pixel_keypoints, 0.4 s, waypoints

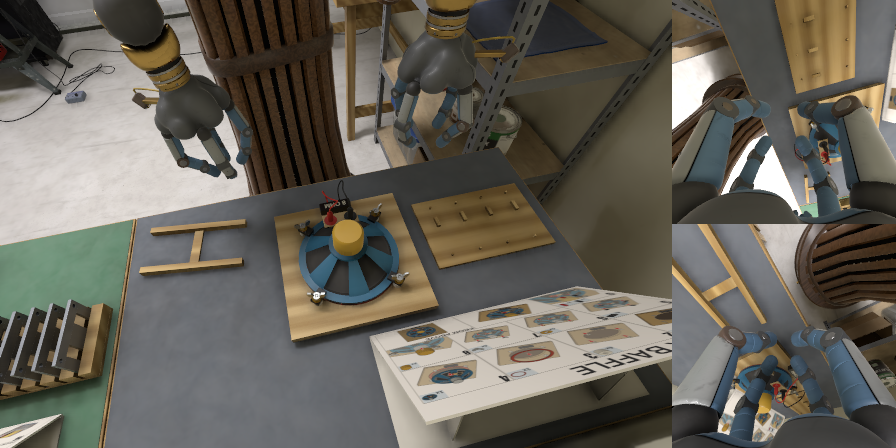R -223 -125 666, 21 58 79, 88 -46 11, 36, tips 0 -28 179, 28 0 179, 0 28 179, -27 0 179. L 174 -185 637, 5 60 79, 67 57 -48, 61, tips 0 40 179, 40 0 179, 0 -40 179, -40 0 179. Base. Camera 621, -4 -56 -83

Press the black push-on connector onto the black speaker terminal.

done
